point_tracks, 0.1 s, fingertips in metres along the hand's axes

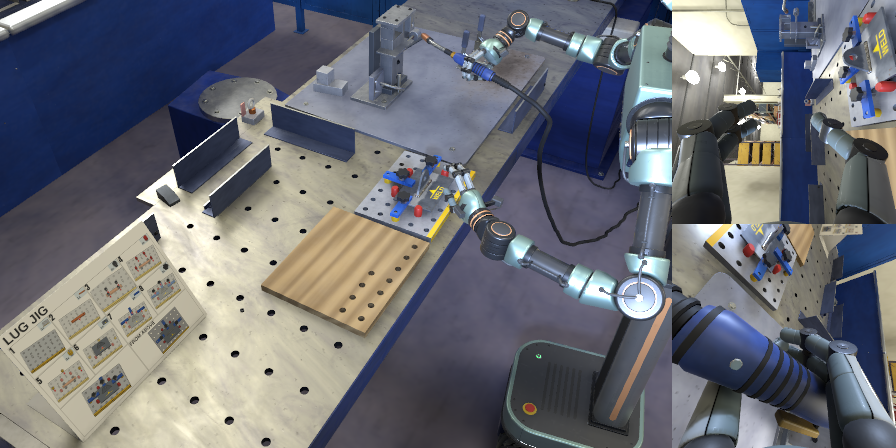R 432 -478 2107, -68 74 3, -66 -58 -48, 0, tips 0 -4 139, 12 4 141, -12 7 142. L 289 -110 1644, -35 -63 69, -2 74 67, 60, tips 0 39 146, 12 -39 146, -12 -38 146. Base. Camera 1283, -3 -74 -67
0: (492.5, 49.1, 2.103)
1: (469.1, 78.6, 2.111)
2: (465.6, 74.4, 2.102)
3 thumb: (0.000, -0.004, 0.139)
4 index: (0.012, 0.004, 0.141)
5 middle: (-0.012, 0.007, 0.142)
10: (471.9, 208.7, 1.561)
11: (446.2, 192.0, 1.671)
12: (450.6, 167.0, 1.617)
13 thumb: (0.000, 0.039, 0.146)
14 index: (0.012, -0.039, 0.146)
15 middle: (-0.012, -0.038, 0.146)
base: (0.000, 0.000, 0.000)

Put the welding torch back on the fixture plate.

0: (492.1, 50.4, 2.107)
1: (469.3, 80.2, 2.116)
2: (465.7, 76.1, 2.107)
3 thumb: (0.000, 0.006, 0.134)
4 index: (0.012, 0.001, 0.140)
5 middle: (-0.012, 0.000, 0.139)
10: (472.1, 209.0, 1.560)
11: (446.4, 192.1, 1.670)
12: (450.8, 167.2, 1.616)
13 thumb: (0.000, 0.039, 0.145)
